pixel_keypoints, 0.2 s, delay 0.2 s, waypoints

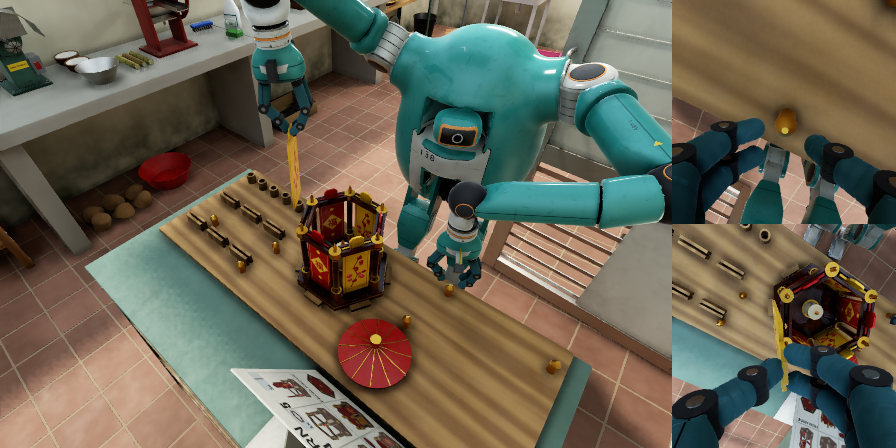R -87 -187 704, 9 72 69, 99 2 -15, 0, tips 0 -8 145, 12 8 146, -12 8 146. L 269 124 861, 9 72 69, -95 -14 27, 29, tips 0 24 145, 12 -22 146, -12 -22 147. Base. Camera 776, -2 -71 -70

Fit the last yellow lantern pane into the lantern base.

R449258481455356484465355482t500514493i500489495m500489495 L622525501602575502626582500t500499500i500500500m500500500 B499500500
